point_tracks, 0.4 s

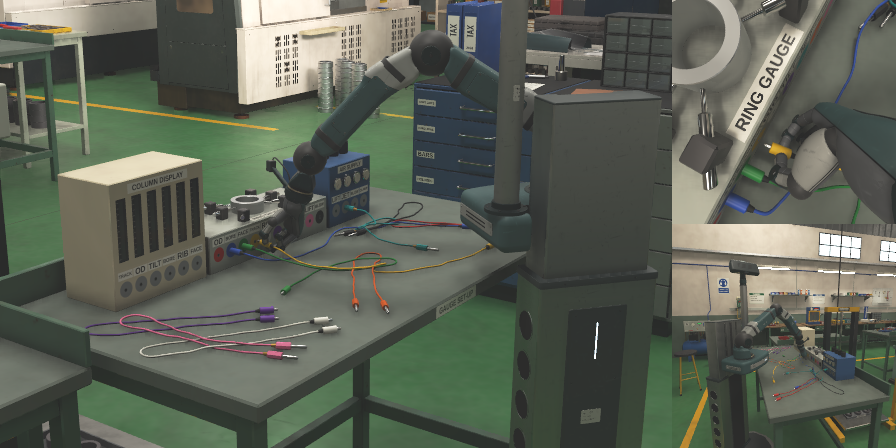R -163 57 2412, -68 71 -17, 40 56 73, 1, tips 18 34 106, 21 56 108, 7 46 61. Base. Camera 767, 0 -96 -28
0: (299.9, 210.6, 2.432)
1: (261.9, 245.2, 2.404)
2: (266.1, 250.2, 2.420)
3: (0.018, 0.034, 0.106)
4: (0.021, 0.056, 0.108)
5: (0.007, 0.046, 0.061)
base: (0.000, 0.000, 0.000)

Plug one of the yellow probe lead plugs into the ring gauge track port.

0: (296.4, 207.8, 2.434)
1: (261.6, 245.7, 2.407)
2: (266.0, 250.1, 2.421)
3: (0.019, 0.043, 0.101)
4: (0.021, 0.043, 0.100)
